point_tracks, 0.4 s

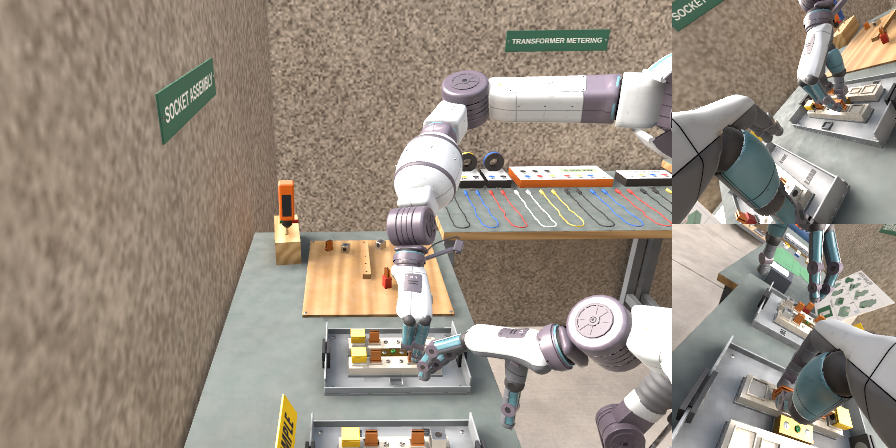R 156 254 1107, -1 93 36, -15 35 -92, 0, tips 18 47 152, 25 69 154, 9 56 79. L 215 273 900, -30 84 45, 80 47 -36, 119, tips 22 14 152, 30 -130 154, 6 -130 154. Base. Camera 1592, -1 -91 -41
0: (417.3, 297.0, 1.065)
1: (413.5, 347.6, 1.117)
2: (413.4, 353.2, 1.098)
3: (0.018, 0.047, 0.152)
4: (0.025, 0.069, 0.154)
5: (0.009, 0.056, 0.079)
10: (499.5, 335.5, 0.846)
11: (506.9, 417.0, 0.875)
12: (430.5, 366.9, 0.925)
13: (0.022, 0.014, 0.152)
14: (0.030, -0.130, 0.154)
15: (0.006, -0.130, 0.154)
base: (0.000, 0.000, 0.000)

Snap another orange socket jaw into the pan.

0: (415.7, 296.9, 1.064)
1: (412.0, 347.3, 1.117)
2: (411.8, 353.0, 1.099)
3: (0.025, 0.082, 0.137)
4: (0.031, 0.036, 0.137)
10: (497.8, 336.0, 0.845)
11: (505.3, 417.4, 0.874)
12: (428.9, 367.4, 0.924)
